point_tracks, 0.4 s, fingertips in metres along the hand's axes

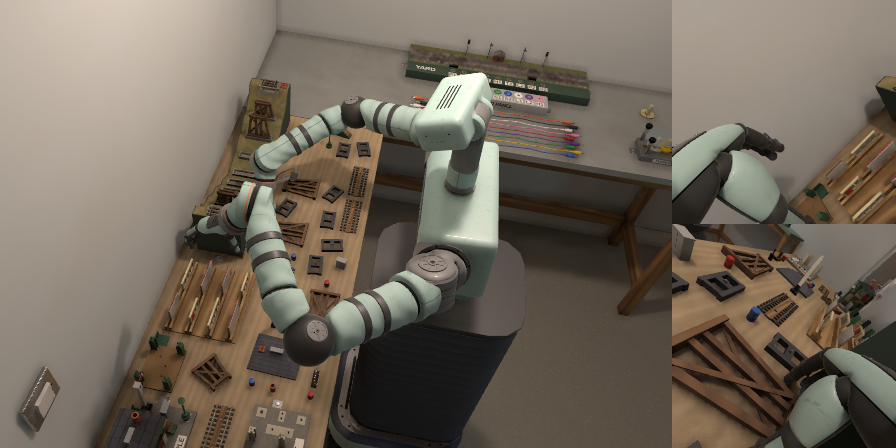R -193 10 1783, 4 65 76, -17 75 -64, 50, tips 13 -4 105, 12 82 106, 5 36 62. L -263 48 1334, -6 64 76, 98 18 -6, 81, tips 13 10 103, 18 -89 104, 3 -90 105. Base. Camera 1394, 7 -64 -76
0: (263.3, 198.1, 1.693)
1: (271.3, 217.4, 1.806)
2: (265.5, 235.6, 1.761)
3 thumb: (0.013, -0.004, 0.105)
4 index: (0.012, 0.082, 0.106)
5 middle: (0.005, 0.036, 0.062)
10: (208.8, 208.4, 1.242)
11: (236.4, 249.0, 1.331)
12: (191.5, 240.7, 1.337)
13 thumb: (0.013, 0.010, 0.103)
14 index: (0.018, -0.089, 0.104)
15 middle: (0.003, -0.090, 0.105)
base: (0.000, 0.000, 0.000)

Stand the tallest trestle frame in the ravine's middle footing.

0: (263.4, 198.2, 1.693)
1: (270.8, 219.4, 1.801)
2: (266.2, 233.6, 1.766)
3 thumb: (0.013, 0.007, 0.105)
4 index: (0.013, 0.071, 0.106)
5 middle: (0.005, 0.037, 0.062)
10: (208.9, 208.5, 1.242)
11: (236.5, 249.1, 1.331)
12: (191.6, 240.8, 1.337)
